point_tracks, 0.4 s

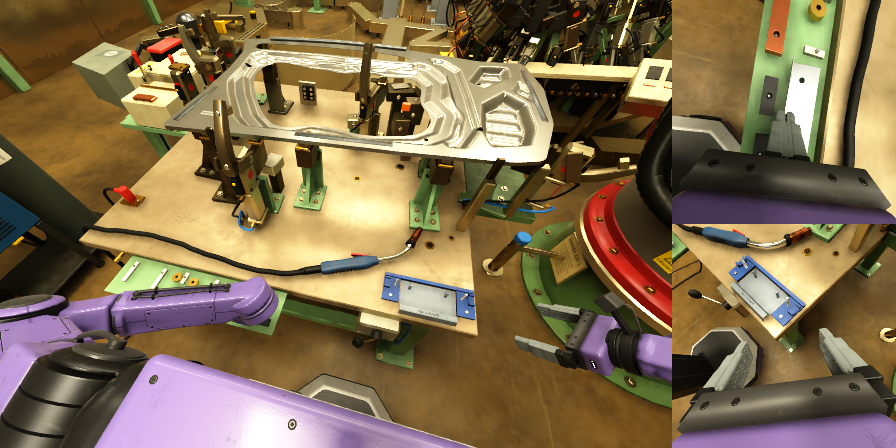R 424 218 549, -42 7 90, 75 -52 40, 94. L -250 220 699, -41 31 86, 24 -87 44, 1. Base. Head 14 53. Camera 705, 0 -60 -80
0: (612.4, 345.5, 0.441)
1: (521.3, 344.4, 0.527)
2: (545.4, 307.9, 0.572)
10: (248.5, 301.7, 0.597)
11: (244.6, 300.2, 0.704)
12: (241.5, 307.9, 0.695)
base: (0.000, 0.000, 0.000)
head: (0.243, 0.924)

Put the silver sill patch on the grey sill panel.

0: (612.4, 345.4, 0.441)
1: (521.3, 344.3, 0.527)
2: (545.4, 307.8, 0.572)
10: (253.5, 288.3, 0.606)
11: (245.1, 297.2, 0.702)
12: (241.7, 304.1, 0.690)
